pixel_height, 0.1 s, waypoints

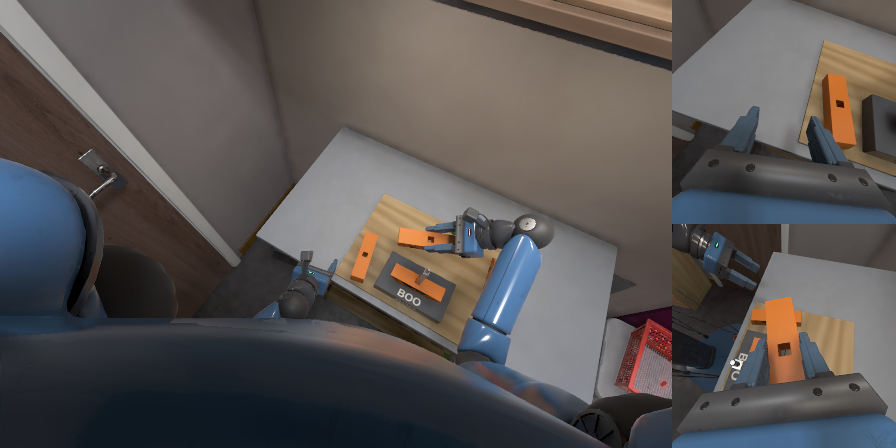R 250 687 307, -71 67 22, 17 -14 98, 42. L -41 813 293, 27 61 74, 94 0 -34, 67. Base. Camera 899, 0 89 46, 100 0 0

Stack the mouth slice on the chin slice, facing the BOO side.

R435250232493525506490 L321260087501500500500 B500500500
